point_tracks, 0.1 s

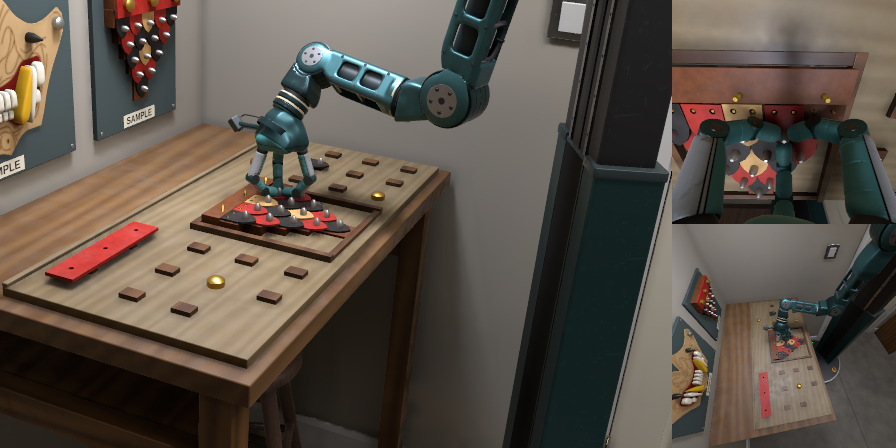R -102 -50 1534, -7 92 39, 78 -19 59, 10, tips 0 -13 135, 12 7 135, -12 7 135. Base. Camera 601, 7 -92 -39
0: (281.3, 131.0, 1.487)
1: (271.0, 196.7, 1.525)
2: (285.0, 193.8, 1.543)
3: (0.000, -0.013, 0.135)
4: (0.012, 0.007, 0.135)
5: (-0.012, 0.007, 0.135)
base: (0.000, 0.000, 0.000)

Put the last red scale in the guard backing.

0: (281.2, 131.1, 1.487)
1: (269.7, 197.0, 1.523)
2: (286.2, 193.6, 1.545)
3: (0.000, -0.016, 0.135)
4: (0.014, 0.008, 0.135)
5: (-0.014, 0.008, 0.135)
base: (0.000, 0.000, 0.001)
